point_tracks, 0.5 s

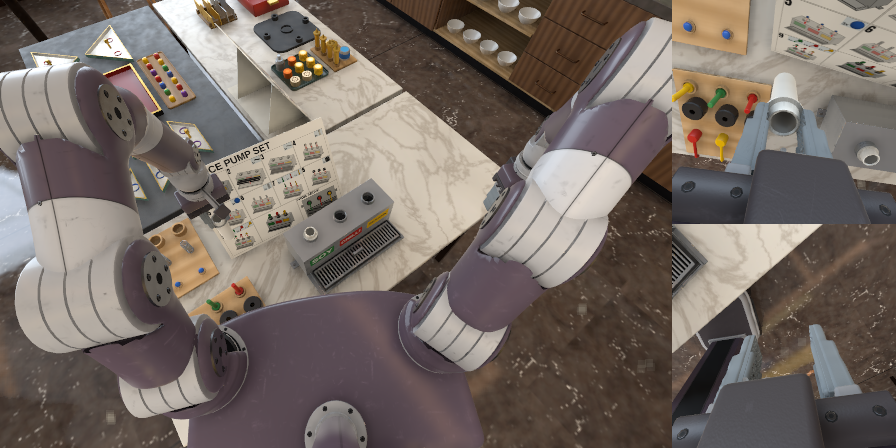R 394 -52 734, 0 47 88, 99 -14 7, 48. L -291 -15 754, -2 47 88, 81 -51 29, 30. Base. Camera 1696, 0 -46 -89
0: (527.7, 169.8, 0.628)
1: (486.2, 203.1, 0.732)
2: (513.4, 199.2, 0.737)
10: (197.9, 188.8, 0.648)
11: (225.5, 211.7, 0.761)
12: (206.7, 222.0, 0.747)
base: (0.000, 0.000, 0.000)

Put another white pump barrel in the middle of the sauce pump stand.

0: (528.1, 170.0, 0.629)
1: (486.5, 203.2, 0.732)
2: (513.7, 199.4, 0.737)
10: (269.2, 178.6, 0.650)
11: (285.5, 203.2, 0.762)
12: (270.0, 212.1, 0.750)
